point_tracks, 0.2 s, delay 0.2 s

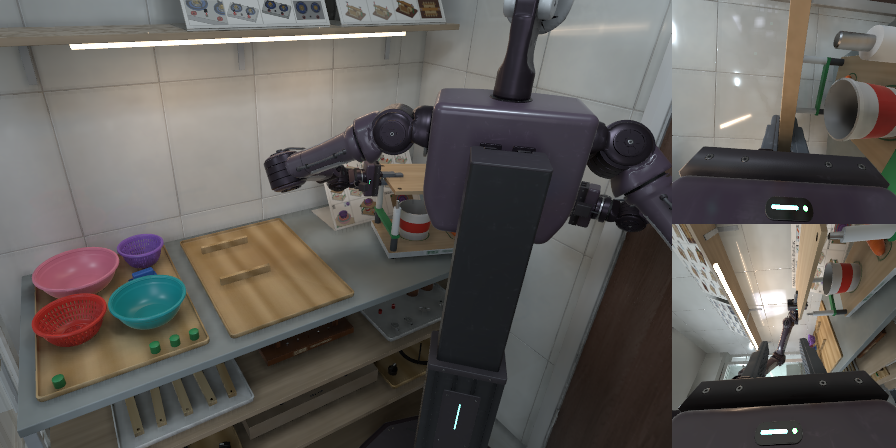R 579 -78 1239, -87 -27 42, -3 87 50, 44. L 210 -153 1499, 98 -3 20, -7 88 47, 12. Base. Camera 823, 2 -88 -48
0: (593.2, 206.0, 1.189)
1: (548.2, 184.2, 1.223)
2: (542.0, 205.0, 1.255)
10: (363.0, 177.6, 1.475)
11: (397.2, 181.7, 1.506)
12: (398.5, 172.8, 1.491)
base: (0.000, 0.000, 0.000)

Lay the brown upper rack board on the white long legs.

0: (593.2, 206.0, 1.189)
1: (548.2, 184.2, 1.222)
2: (542.0, 205.1, 1.254)
10: (362.8, 180.1, 1.480)
11: (397.3, 181.9, 1.507)
12: (398.0, 176.3, 1.497)
